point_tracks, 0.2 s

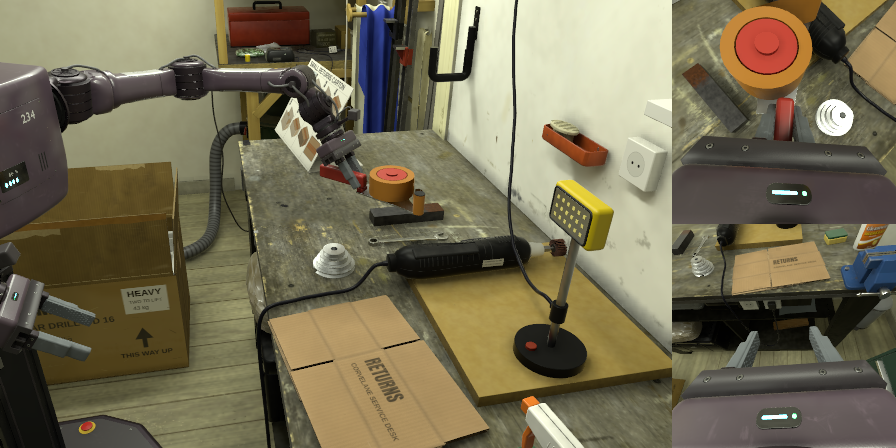R -374 163 861, 77 42 48, 27 47 -84, 70. L 56 -105 1440, 51 86 8, -56 40 -73, 22. Base. Camera 765, 1 -88 -48
0: (-3.7, 305.1, 0.803)
1: (84.4, 315.0, 0.899)
2: (78.7, 353.6, 0.823)
10: (332.9, 138.3, 1.430)
11: (353.0, 183.6, 1.424)
12: (361.9, 177.7, 1.455)
base: (0.000, 0.000, 0.000)

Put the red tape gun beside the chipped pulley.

0: (-4.5, 305.5, 0.803)
1: (83.8, 315.3, 0.898)
2: (78.0, 353.9, 0.823)
10: (332.4, 137.9, 1.429)
11: (355.2, 181.4, 1.431)
12: (359.5, 178.6, 1.445)
base: (0.006, -0.060, 0.090)
